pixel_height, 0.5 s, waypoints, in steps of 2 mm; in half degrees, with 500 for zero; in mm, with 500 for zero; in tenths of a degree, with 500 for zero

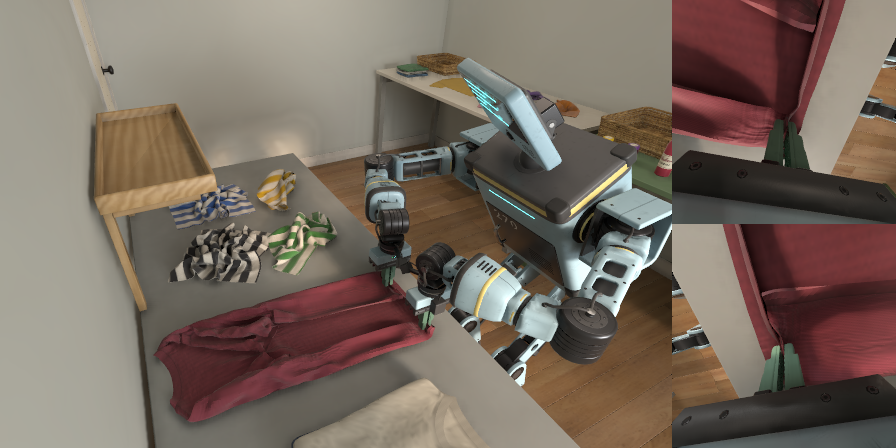R 153 795 882, 0 100 0, -90 -1 -43, 4. L 232 795 718, 0 100 0, 91 0 41, 4. Base. Camera 1611, 0 56 83, 100 0 0

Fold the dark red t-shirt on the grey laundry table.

R389274417503501496501 L427316419502500496502
